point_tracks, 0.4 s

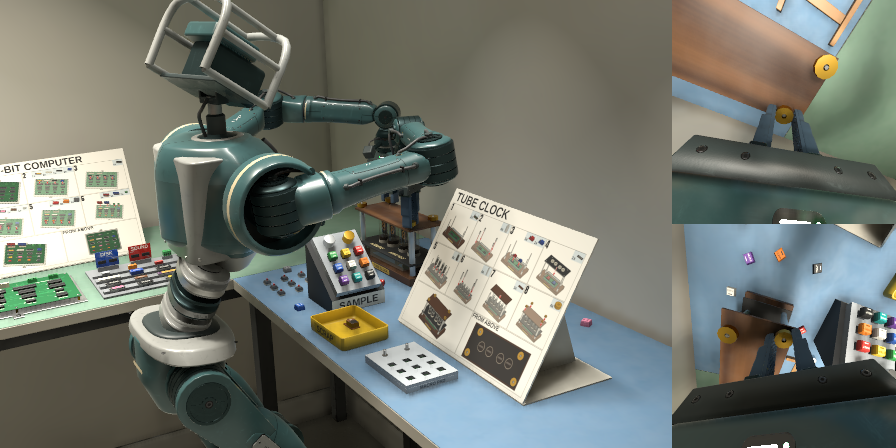R 170 -8 1959, 5 96 29, -53 27 -80, 23. L 136 -68 2168, 5 96 29, -64 -19 74, 23. Base. Camera 1512, -5 -96 -28
0: (408.3, 168.0, 1.924)
1: (413.9, 216.9, 1.976)
2: (405.1, 221.9, 1.941)
10: (387.4, 149.2, 2.133)
11: (383.1, 194.5, 2.184)
12: (394.9, 197.3, 2.152)
base: (0.000, 0.000, 0.000)

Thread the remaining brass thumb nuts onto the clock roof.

0: (409.1, 168.8, 1.925)
1: (417.6, 219.7, 1.961)
2: (402.8, 220.7, 1.958)
10: (387.8, 150.0, 2.134)
11: (390.1, 195.0, 2.184)
12: (388.1, 198.5, 2.152)
